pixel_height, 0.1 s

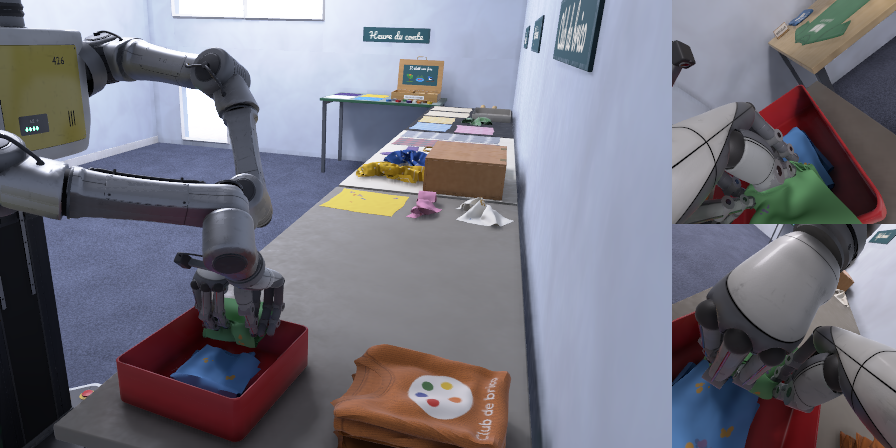R -127 494 850, 0 100 1, 33 -1 94, 0, tips 18 46 134, 27 57 137, 6 48 134, -11 51 132. L -209 493 871, 0 100 -1, 33 1 94, 0, tips 17 -43 134, 27 -55 136, 6 -56 136, -12 -51 132. Base. Camera 586, 1 33 94, 100 -3 0

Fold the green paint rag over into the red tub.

R253335080500500500500t503529485i493479491m499493496r500500500 L209327081500500500500t503469485i494519490m499511494r500499500 B500500500
